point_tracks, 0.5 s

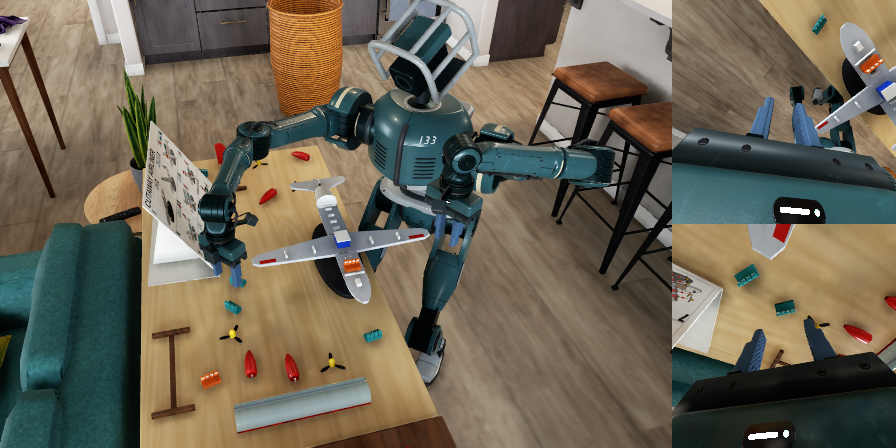R -263 126 1338, 0 77 64, 80 38 -46, 54. L 240 26 1198, -1 78 63, -70 -46 55, 29. Base. Camera 1069, 1 -77 -64
0: (220.0, 237.6, 1.261)
1: (215.6, 268.4, 1.355)
2: (237.4, 281.5, 1.321)
10: (453.9, 190.0, 1.122)
11: (436.7, 229.8, 1.211)
12: (454.9, 240.4, 1.185)
base: (0.000, 0.000, 0.000)

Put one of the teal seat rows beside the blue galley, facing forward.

0: (224.2, 258.7, 1.303)
1: (219.6, 287.2, 1.397)
2: (240.8, 300.3, 1.363)
10: (453.9, 189.9, 1.122)
11: (436.7, 229.7, 1.211)
12: (454.9, 240.3, 1.185)
